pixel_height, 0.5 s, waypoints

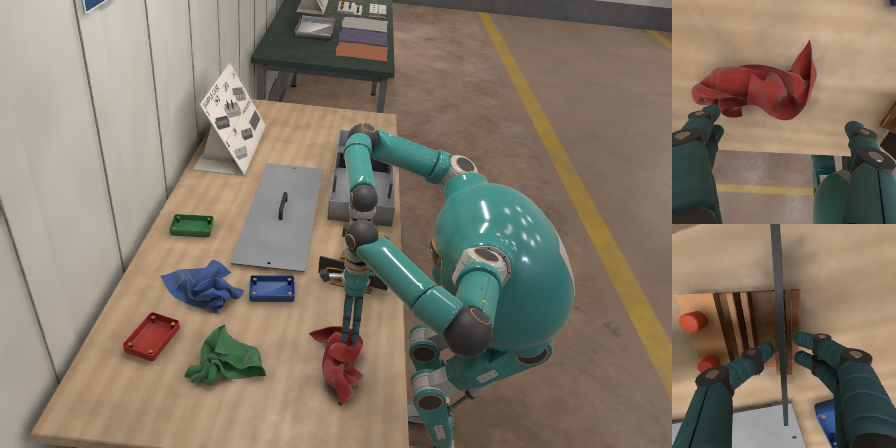R 139 1020 1215, 0 100 0, -27 0 -96, 21, tips 0 -19 146, 12 18 147, -12 19 147. L 116 953 962, 0 100 0, 6 0 100, 126, tips 0 75 145, 12 -74 147, -12 -74 147. Base. Camera 1087, 5 58 81, 100 -8 0

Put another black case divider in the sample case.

R354266067500500500481t500511500i500491500m500491500 L350313133 B500500500
